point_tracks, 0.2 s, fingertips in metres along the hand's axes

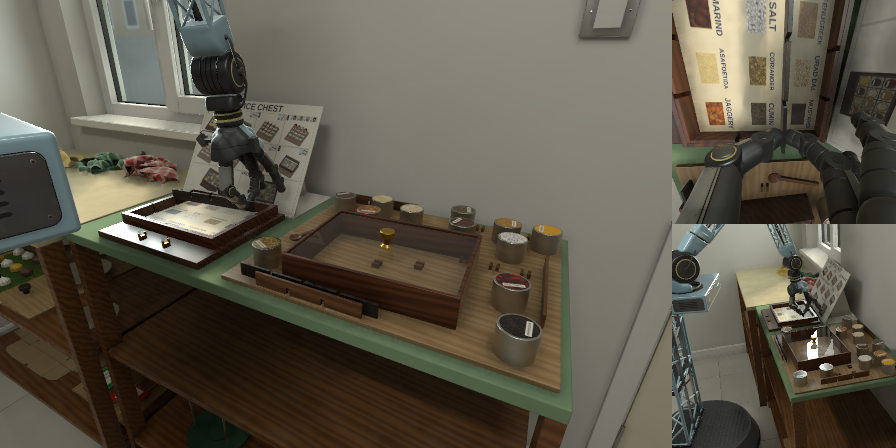R -209 -57 893, 8 87 48, 47 -46 75, 0, tips 0 -12 174, 30 96 176, 0 9 177, -30 96 176. Base. Camera 381, 0 -92 -40
0: (234.7, 148.7, 0.835)
1: (242.5, 200.2, 0.885)
2: (248.0, 196.7, 0.900)
3 thumb: (0.000, -0.012, 0.174)
4 index: (0.030, 0.096, 0.176)
5 middle: (0.000, 0.009, 0.177)
6 ring: (-0.030, 0.096, 0.176)
base: (0.000, 0.000, 0.000)

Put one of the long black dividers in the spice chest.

0: (234.2, 149.2, 0.836)
1: (241.9, 200.6, 0.886)
2: (247.5, 197.1, 0.901)
3 thumb: (0.000, 0.015, 0.159)
4 index: (0.030, 0.095, 0.176)
5 middle: (0.000, -0.034, 0.148)
6 ring: (-0.030, 0.095, 0.176)
